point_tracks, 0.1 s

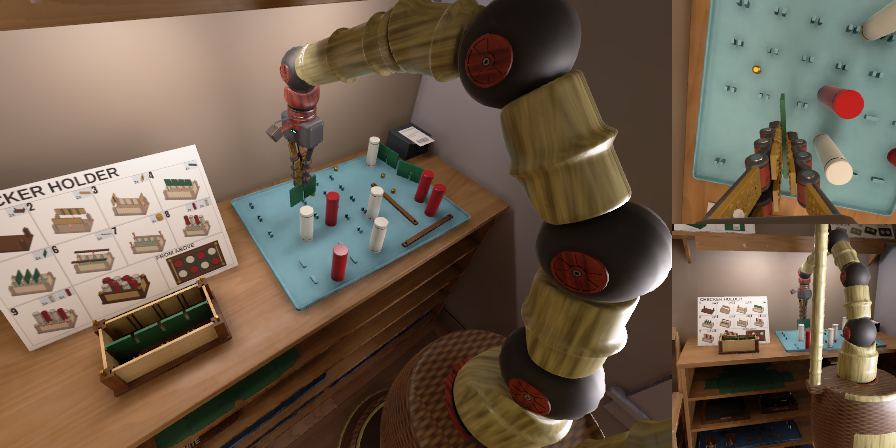R -87 -119 829, -7 68 73, 75 52 -42, 4. Base. Camera 1458, 7 -69 -72
0: (301.5, 137.8, 0.741)
1: (298.9, 175.8, 0.834)
2: (305.2, 180.0, 0.824)
base: (0.000, 0.000, 0.000)

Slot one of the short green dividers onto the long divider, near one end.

0: (283.2, 144.9, 0.698)
1: (282.4, 185.3, 0.788)
2: (288.9, 188.3, 0.781)
